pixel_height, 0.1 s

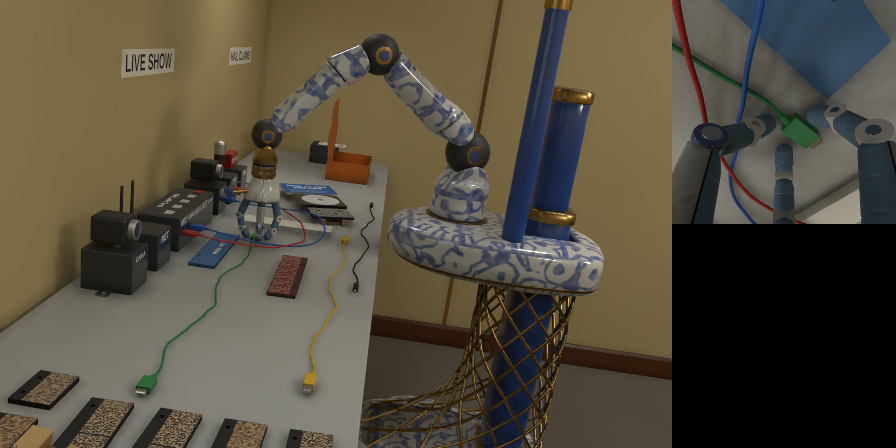R -135 491 1574, 1 100 0, -11 0 99, 32, tips 0 -17 147, 28 15 147, -20 12 146. Base. Camera 508, 3 27 96, 99 -12 0

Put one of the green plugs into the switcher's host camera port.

R257234017500500500487t500509500i492496500m508495500 B500500500
